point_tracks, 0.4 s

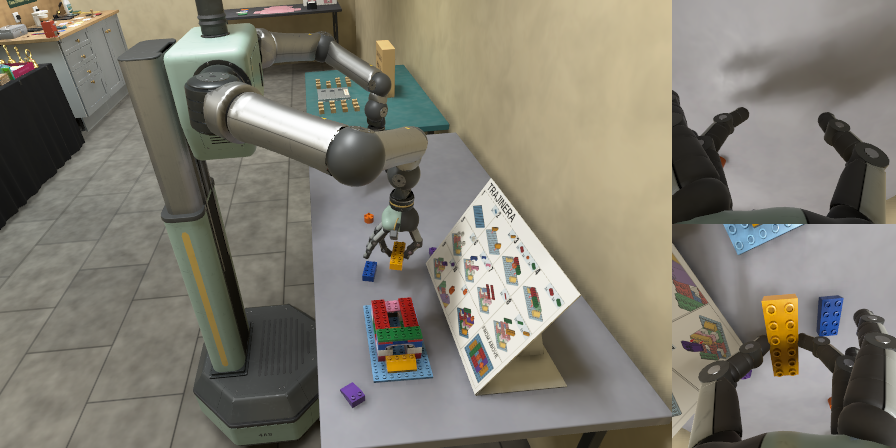R 163 75 1139, 2 82 57, -97 -11 20, 25, tips 0 -23 144, 23 79 145, 0 20 145, -23 79 145. L 146 -186 1559, 6 82 57, 89 -31 35, 76, tips 0 48 145, 23 -102 129, 0 -46 146, -23 -101 131. Base. Camera 1558, -6 -82 -57
0: (399.7, 213.5, 1.071)
1: (405.4, 252.5, 1.135)
2: (388.3, 250.4, 1.144)
3: (0.000, -0.023, 0.144)
4: (0.023, 0.079, 0.145)
5: (0.000, 0.020, 0.145)
6: (-0.023, 0.079, 0.145)
10: (375.3, 140.5, 1.490)
11: (386.8, 167.9, 1.575)
12: (364.0, 175.0, 1.542)
13: (0.000, 0.048, 0.145)
14: (0.023, -0.102, 0.129)
15: (0.000, -0.046, 0.146)
16: (-0.023, -0.101, 0.131)
base: (0.000, 0.000, 0.000)

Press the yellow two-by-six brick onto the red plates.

0: (397.4, 225.9, 1.001)
1: (399.6, 267.8, 1.062)
2: (390.1, 262.2, 1.080)
3: (0.000, 0.004, 0.132)
4: (0.023, 0.078, 0.145)
5: (0.000, -0.017, 0.125)
6: (-0.023, 0.078, 0.145)
14: (0.023, -0.102, 0.130)
15: (0.000, -0.047, 0.146)
16: (-0.023, -0.104, 0.128)
